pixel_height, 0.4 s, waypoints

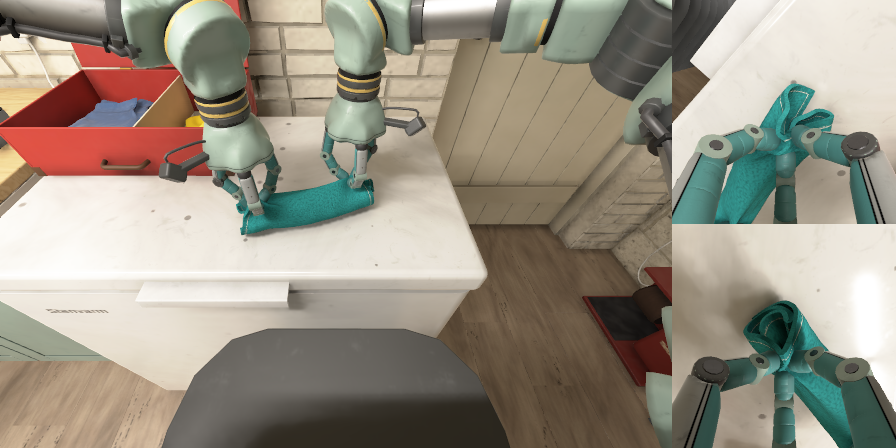R 26 329 406, -3 100 -1, -72 -3 -69, 6, tips 0 -12 144, 10 6 143, -9 5 142. L -129 326 338, 3 100 1, -98 3 21, 9, tips 0 14 144, 9 -6 142, -12 -5 142. Base. Head 0 48. Camera 401, 0 75 66, 100 0 0

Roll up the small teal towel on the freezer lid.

R353165091501505501504t500519488i476486482m523486482 L256185093502509500499t500479488i478514483m524512483 B500500500
